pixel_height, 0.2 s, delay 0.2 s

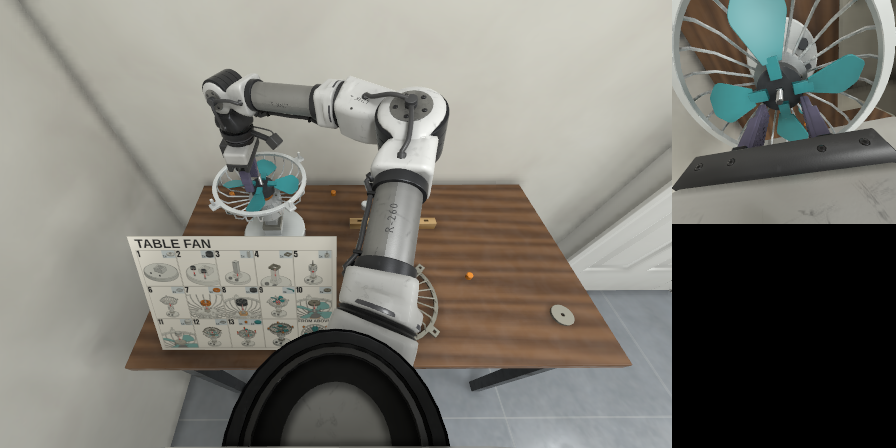R -216 463 511, -3 100 1, -2 1 -100, 45. Base. Head 0 52. Camera 697, 0 78 62, 100 0 0

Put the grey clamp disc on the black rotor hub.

R263171272500499500527 B500500500 E499499
